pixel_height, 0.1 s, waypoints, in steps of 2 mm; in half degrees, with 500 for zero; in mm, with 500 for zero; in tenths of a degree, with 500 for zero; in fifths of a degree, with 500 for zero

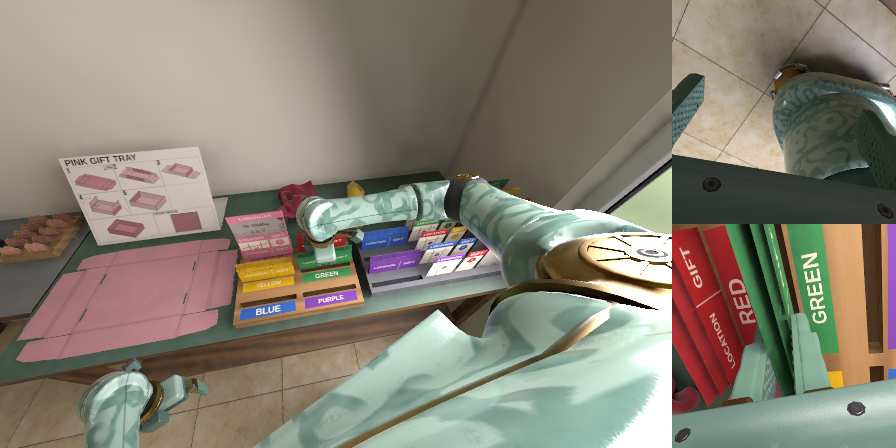R -32 535 361, 1 98 21, 17 21 -96, 13. L -383 699 35, 0 100 0, 85 0 53, 110. Base. Head -32 48. Camera 1434, 0 74 67, 100 0 0

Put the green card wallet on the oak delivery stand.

R324257445500500500497 L177405368 B500500500 E504502
